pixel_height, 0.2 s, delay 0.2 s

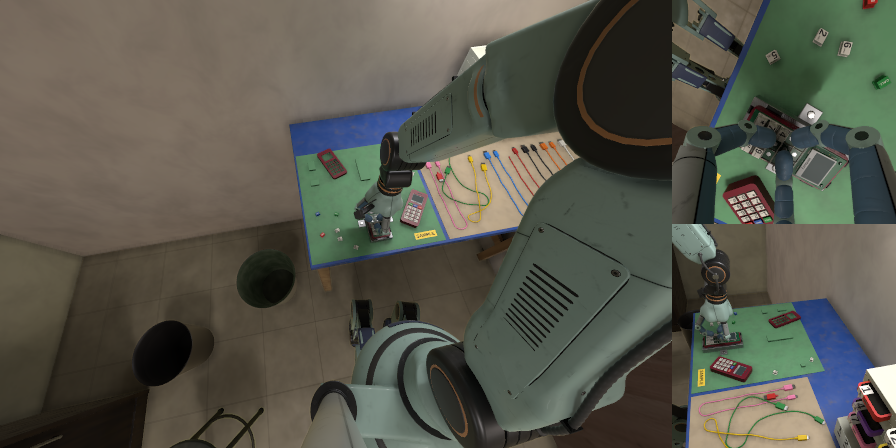R 111 586 266, -8 99 -15, -19 13 97, 18, tips 0 -17 133, 14 8 133, -14 8 132. Base. Camera 619, 0 91 41, 100 0 0

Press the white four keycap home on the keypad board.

R371218037516500492501t500500500i500500500m501500500 B500500500
